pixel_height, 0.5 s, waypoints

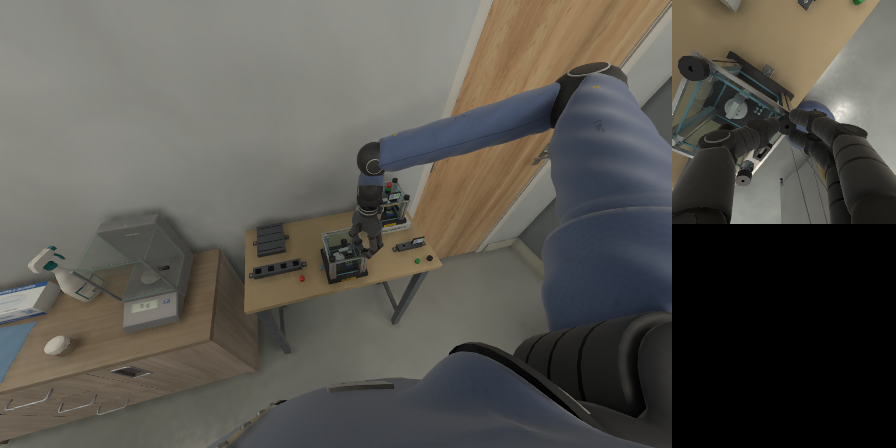R 102 692 492, 1 100 -10, 72 -7 -69, 11, tips 0 -17 175, 15 16 177, -15 17 178. Base. Head -14 48. Camera 857, 0 75 67, 100 0 0

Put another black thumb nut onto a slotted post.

R364248164500616500489t500520490i500484494m500480492 B500500500 E500500
